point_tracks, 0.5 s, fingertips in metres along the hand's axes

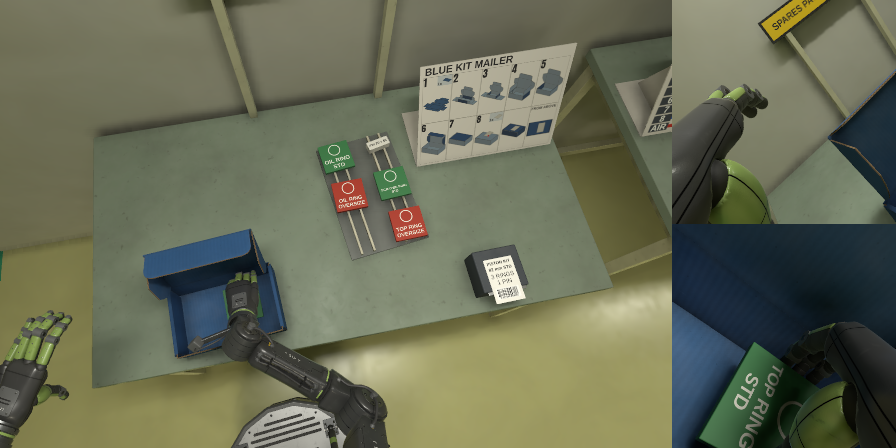R -240 196 1087, -2 25 97, -26 -94 23, 86, tips 15 -12 123, 21 89 126, 4 89 126, -12 88 122, -28 106 101. L -497 243 789, 16 -27 95, -20 93 30, 96, tips 15 36 106, 21 -130 107, 4 -131 108, -12 -131 104, -30 -124 84. Base. Camera 1945, 0 -34 -94
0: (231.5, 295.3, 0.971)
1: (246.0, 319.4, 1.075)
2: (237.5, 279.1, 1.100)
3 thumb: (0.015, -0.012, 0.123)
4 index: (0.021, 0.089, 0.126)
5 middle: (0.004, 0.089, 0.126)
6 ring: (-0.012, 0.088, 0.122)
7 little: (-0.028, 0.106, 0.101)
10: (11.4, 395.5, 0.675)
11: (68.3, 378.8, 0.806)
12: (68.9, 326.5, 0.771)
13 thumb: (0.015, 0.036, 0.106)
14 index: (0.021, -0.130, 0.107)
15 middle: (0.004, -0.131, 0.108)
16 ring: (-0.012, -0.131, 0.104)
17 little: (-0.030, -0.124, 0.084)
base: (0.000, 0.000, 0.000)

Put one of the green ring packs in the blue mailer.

0: (234.8, 293.2, 1.013)
1: (248.2, 317.8, 1.111)
2: (241.7, 284.6, 1.140)
3 thumb: (0.016, 0.001, 0.126)
4 index: (0.021, 0.081, 0.126)
5 middle: (0.004, 0.085, 0.126)
6 ring: (-0.012, 0.086, 0.122)
10: (11.8, 395.6, 0.675)
11: (68.7, 378.9, 0.806)
12: (69.3, 326.5, 0.771)
13 thumb: (0.015, 0.037, 0.105)
15 middle: (0.004, -0.130, 0.108)
17 little: (-0.031, -0.126, 0.083)
